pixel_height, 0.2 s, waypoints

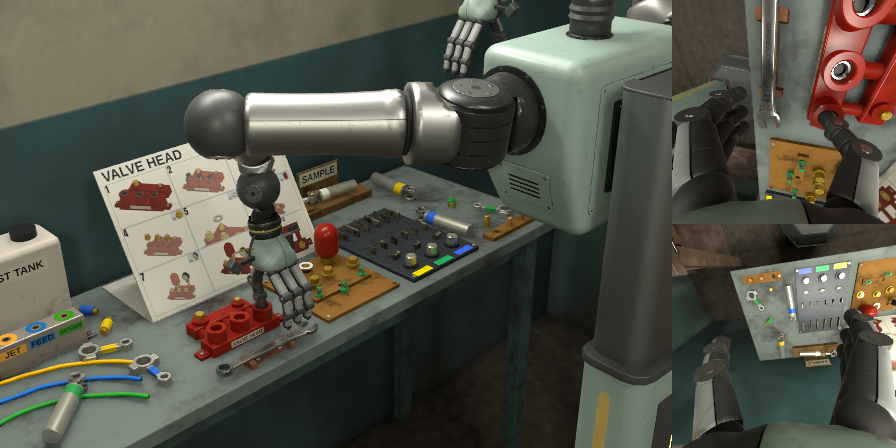R 287 476 1759, 0 100 0, -77 0 -64, 126, tips 0 -75 145, 23 74 147, 0 74 147, -23 74 147. L -127 819 1350, 11 99 -12, -67 16 72, 84, tips 0 51 145, 23 -50 147, 0 -50 147, -23 -51 147. Base. Camera 873, -1 43 90, 100 3 0

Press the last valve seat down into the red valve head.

R479059396 L279314040500501501502t500501500i500500500m500500500r500500500 B500499500
